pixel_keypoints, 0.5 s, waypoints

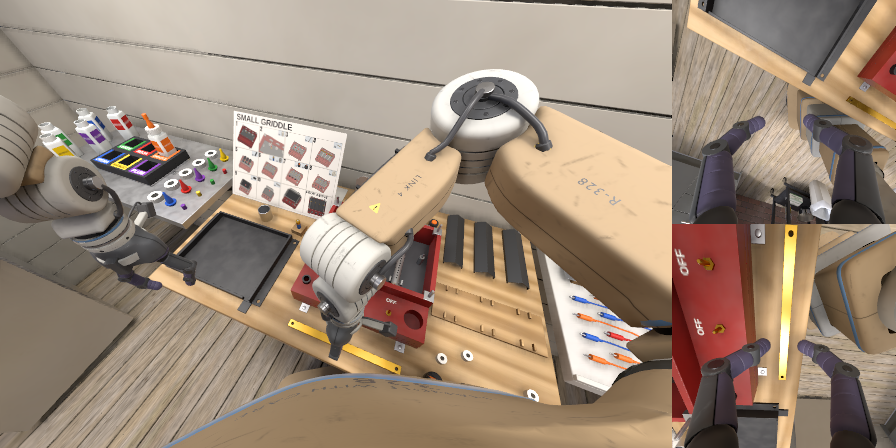R 15 231 473, 1 64 77, -36 72 -59, 31, tips 0 -24 146, 0 24 147. L -315 112 430, 0 64 77, 99 -12 10, 44, tips 0 31 146, 0 -30 147. Base. Camera 1457, 0 -64 -77

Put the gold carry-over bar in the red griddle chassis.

R505657658507663622501692636t500500500i500500500 L292533501353582500320588502t500500500i500499500 B500500500
